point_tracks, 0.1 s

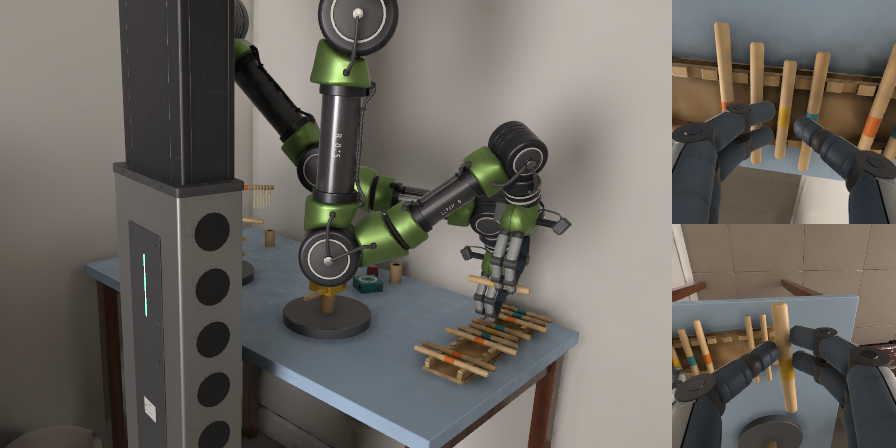R 298 101 1080, -14 98 12, -60 1 -80, 8, tips 0 -12 144, 12 12 146, -12 12 146. L 331 187 1330, -8 97 21, 65 -11 75, 15, tips 0 17 145, 12 -16 146, -12 -16 147. Base. Camera 582, 4 -96 -26
0: (520.6, 213.1, 1.065)
1: (510.9, 280.8, 1.091)
2: (504.9, 282.2, 1.069)
3: (0.000, -0.012, 0.144)
4: (0.012, 0.012, 0.146)
5: (-0.012, 0.012, 0.146)
10: (498.7, 256.7, 1.305)
11: (494.7, 309.3, 1.343)
12: (487.0, 312.9, 1.316)
13: (0.000, 0.017, 0.145)
14: (0.012, -0.016, 0.146)
15: (-0.012, -0.016, 0.147)
base: (0.000, 0.000, 0.000)

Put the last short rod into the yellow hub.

0: (520.4, 213.0, 1.065)
1: (509.9, 280.9, 1.088)
2: (505.5, 281.9, 1.072)
3: (0.000, -0.007, 0.142)
4: (0.012, 0.007, 0.144)
5: (-0.012, 0.007, 0.144)
10: (498.8, 265.7, 1.307)
11: (494.8, 317.9, 1.346)
12: (487.0, 321.7, 1.319)
13: (0.000, 0.017, 0.146)
14: (0.012, -0.016, 0.147)
